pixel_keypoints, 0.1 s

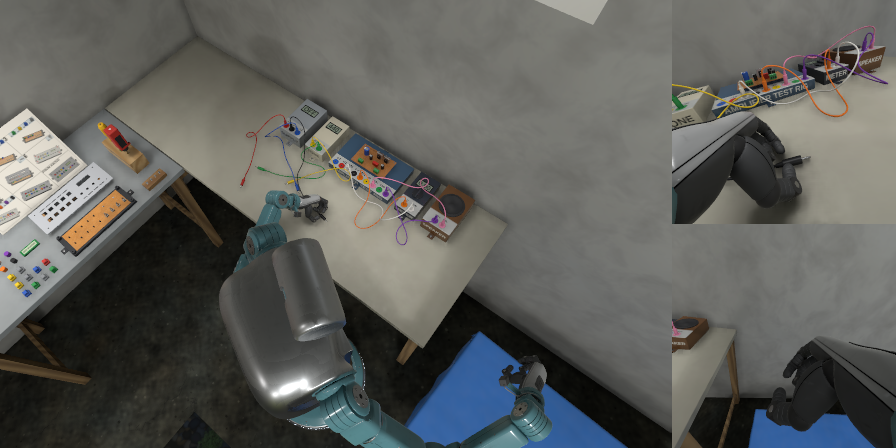R 497 392 1199, -21 -2 98, 88 -44 18, 9, tips 17 30 107, 18 64 108, 6 43 74. L -58 -32 1708, 42 66 63, -63 71 -33, 10, tips 18 -29 107, 18 -65 108, 6 -43 74. Base. Camera 1527, -3 -44 -90

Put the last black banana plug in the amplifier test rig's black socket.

R704730500t500500500i500500500m500500500 L471458506481495505488484507t500500500i500500500m500500500 B500500500
